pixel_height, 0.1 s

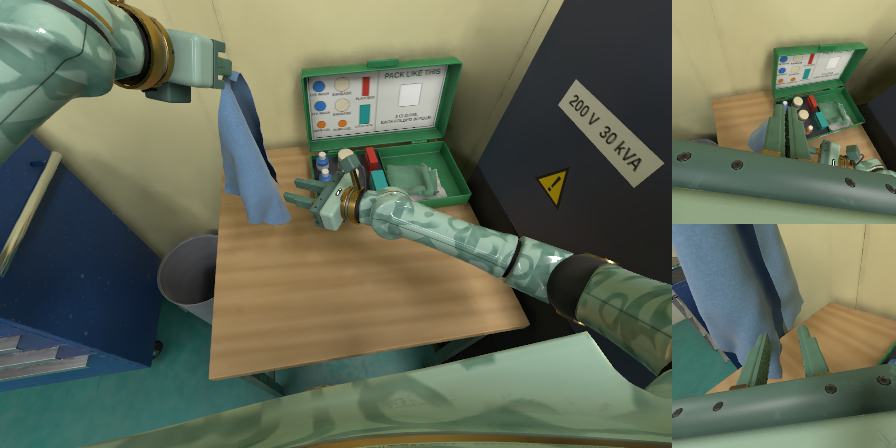R -83 482 405, -87 23 44, 45 1 89, 32. L -157 224 406, 25 56 79, 95 0 -30, 2. Base. Head -11 56. Camera 687, 0 83 56, 100 0 0

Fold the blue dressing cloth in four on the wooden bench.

R292189204 L219065464500500500503 B500500500 E500500
